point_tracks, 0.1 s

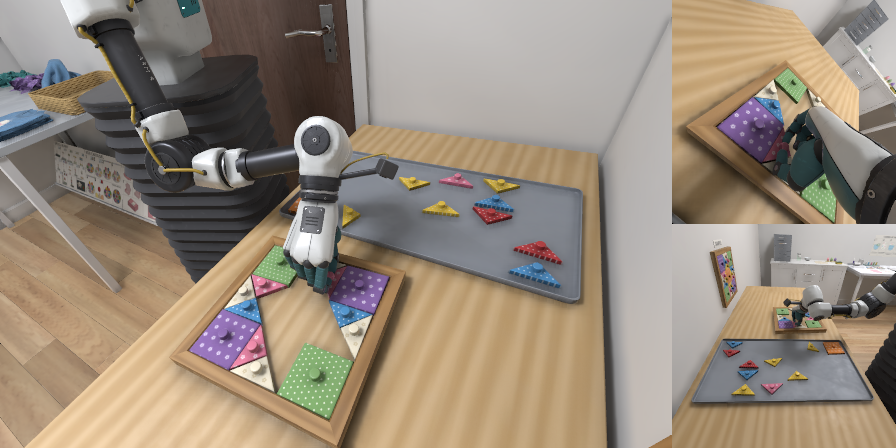R -12 94 539, 11 75 65, -27 65 -71, 3, tips 18 33 106, 19 58 108, 7 44 69, -10 41 62, -21 40 56. Base. Camera 440, -11 -75 -65
0: (317.0, 225.9, 0.461)
1: (329.6, 273.9, 0.547)
2: (325.6, 284.5, 0.531)
3: (0.018, 0.033, 0.106)
4: (0.019, 0.058, 0.108)
5: (0.007, 0.044, 0.069)
6: (-0.010, 0.041, 0.062)
7: (-0.021, 0.040, 0.056)
base: (0.000, 0.000, 0.000)

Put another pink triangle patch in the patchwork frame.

0: (316.8, 226.0, 0.461)
1: (329.7, 273.0, 0.549)
2: (325.1, 285.5, 0.530)
3: (0.018, 0.030, 0.107)
4: (0.018, 0.062, 0.108)
5: (0.007, 0.044, 0.070)
